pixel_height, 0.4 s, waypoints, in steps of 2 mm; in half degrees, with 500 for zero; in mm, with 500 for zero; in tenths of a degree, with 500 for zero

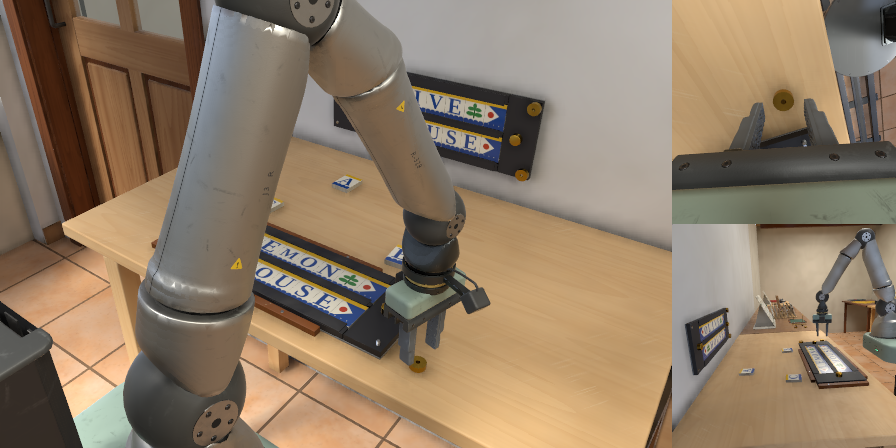R 122 608 636, 0 100 0, -78 0 -63, 42. Base. Camera 1512, 0 53 85, 100 0 0

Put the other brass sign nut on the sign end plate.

R417360437500500500501 B500500500
